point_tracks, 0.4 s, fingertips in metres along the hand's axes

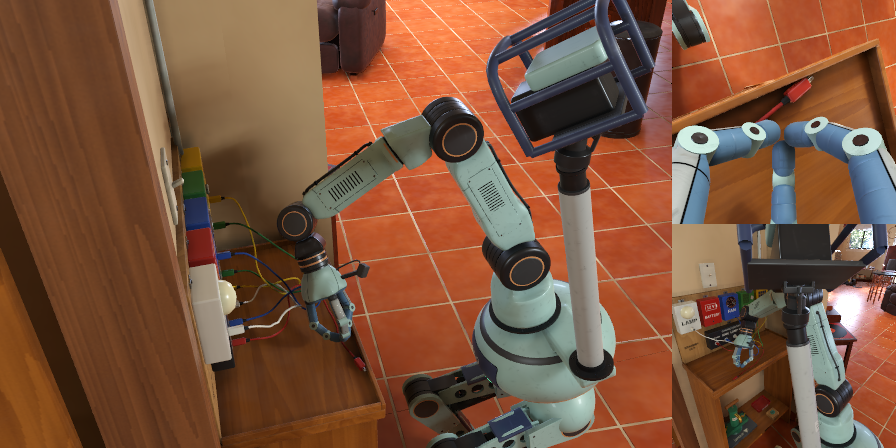R 12 227 1321, 35 93 11, -61 32 -73, 4, tips 0 -12 143, 8 4 141, -8 5 141. Base. Camera 966, -5 -83 -55
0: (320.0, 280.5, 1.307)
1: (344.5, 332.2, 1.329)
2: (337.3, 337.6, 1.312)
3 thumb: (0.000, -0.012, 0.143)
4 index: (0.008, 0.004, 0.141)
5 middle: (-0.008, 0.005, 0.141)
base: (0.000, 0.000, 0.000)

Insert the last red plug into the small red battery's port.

0: (320.7, 283.7, 1.315)
1: (347.6, 332.7, 1.344)
2: (342.5, 339.3, 1.316)
3 thumb: (0.000, -0.015, 0.145)
4 index: (0.009, 0.006, 0.144)
5 middle: (-0.010, 0.006, 0.144)
